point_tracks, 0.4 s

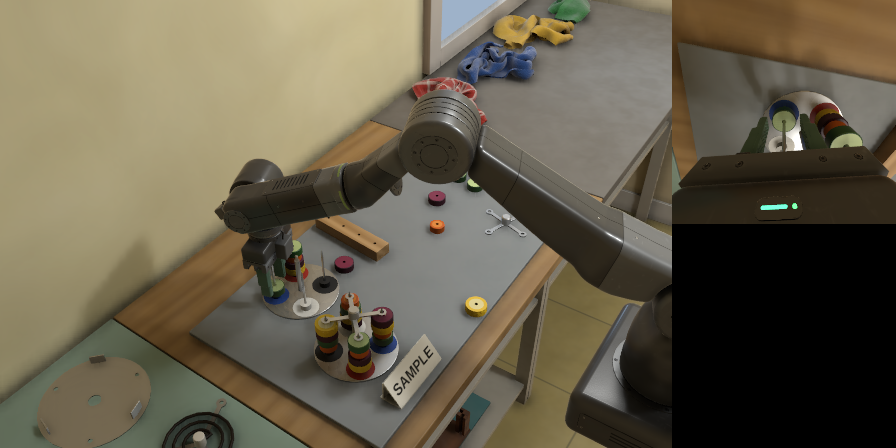R -119 108 1352, 6 77 63, 38 -61 70, 45. Base. Camera 983, -6 -77 -63
0: (264.7, 231.4, 1.276)
1: (264.9, 291.0, 1.329)
2: (279.9, 268.4, 1.375)
base: (0.000, 0.000, 0.000)

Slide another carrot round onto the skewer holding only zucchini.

0: (263.2, 223.0, 1.264)
1: (263.5, 283.4, 1.317)
2: (278.6, 260.9, 1.363)
